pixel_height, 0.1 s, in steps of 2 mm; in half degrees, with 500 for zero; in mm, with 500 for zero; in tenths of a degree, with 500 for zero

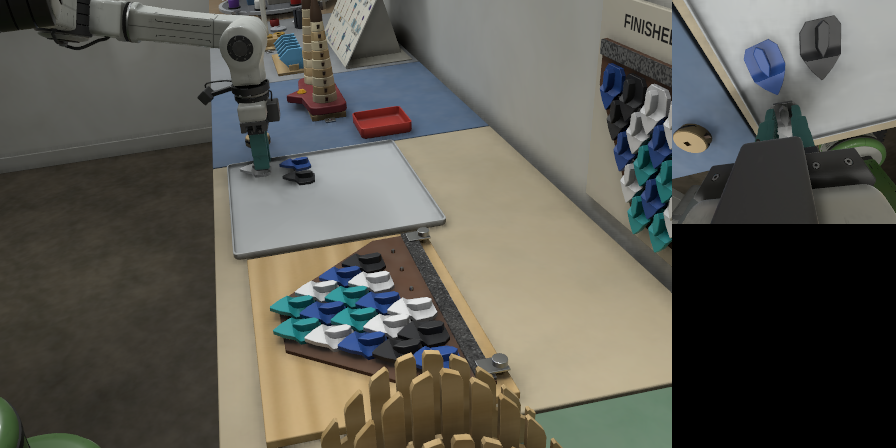R -191 503 1200, 0 100 0, 3 0 -100, 23. Base. Camera 1334, -5 48 88, 100 10 0

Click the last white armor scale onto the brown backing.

R262162412501500500477 B500500500
